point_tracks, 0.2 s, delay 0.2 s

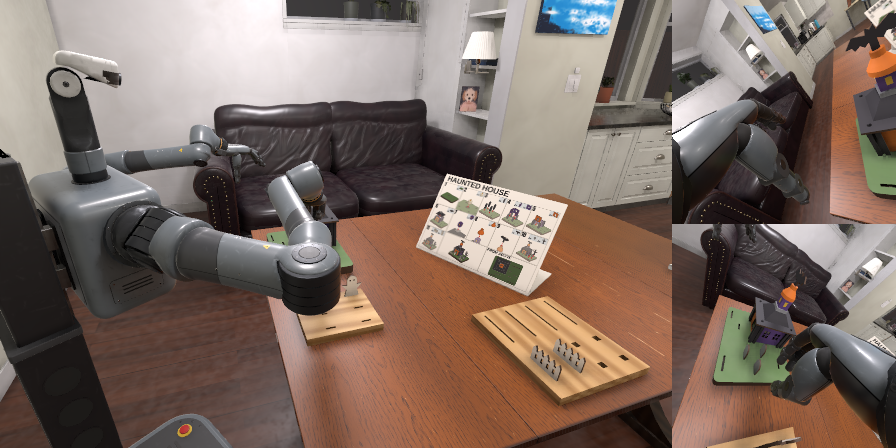R -80 4 1060, -7 85 53, 19 -51 84, 26, tips 17 26 123, 25 68 125, 6 68 125, -13 40 66. L -323 -197 1384, 23 75 62, -64 60 -49, 96, tips 17 13 122, 29 -106 123, 6 -107 125, -18 -107 121. Base. Camera 673, 1 -91 -42
0: (308.6, 186.6, 0.997)
1: (305.2, 228.4, 1.041)
2: (309.3, 220.2, 1.079)
3: (0.017, 0.026, 0.123)
4: (0.025, 0.068, 0.125)
5: (0.006, 0.068, 0.125)
6: (-0.013, 0.040, 0.066)
10: (236.2, 142.0, 1.309)
11: (236.9, 178.7, 1.356)
12: (260.1, 162.4, 1.412)
13: (0.017, 0.013, 0.122)
14: (0.029, -0.106, 0.123)
15: (0.006, -0.107, 0.125)
16: (-0.018, -0.107, 0.121)
base: (0.000, 0.000, 0.000)

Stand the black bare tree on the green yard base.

0: (314.2, 194.0, 0.955)
1: (313.2, 237.8, 0.996)
2: (312.5, 229.0, 1.035)
3: (0.017, 0.025, 0.123)
4: (0.026, 0.068, 0.125)
6: (-0.013, 0.041, 0.066)
10: (236.2, 142.0, 1.309)
11: (236.9, 178.7, 1.355)
12: (260.1, 162.4, 1.412)
